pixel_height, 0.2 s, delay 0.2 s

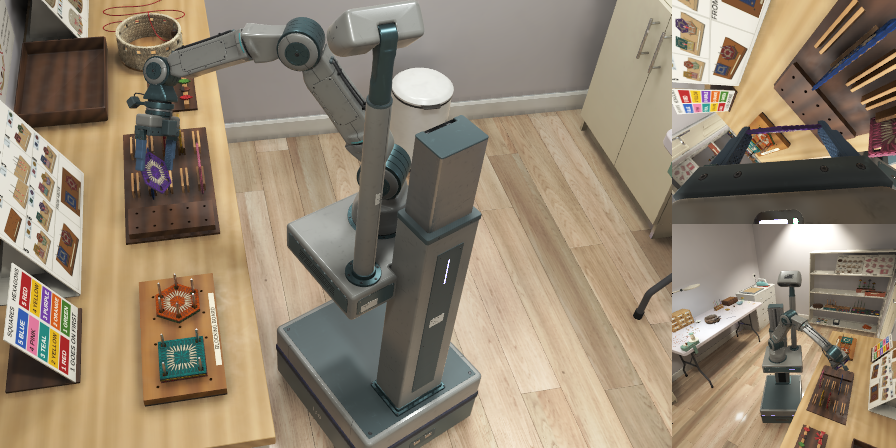R -388 1299 1453, -8 79 -60, 47 57 68, 95. Base. Camera 1458, 3 71 70, 100 -4 0

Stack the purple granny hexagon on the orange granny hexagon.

R160203142485524456490 B500500500
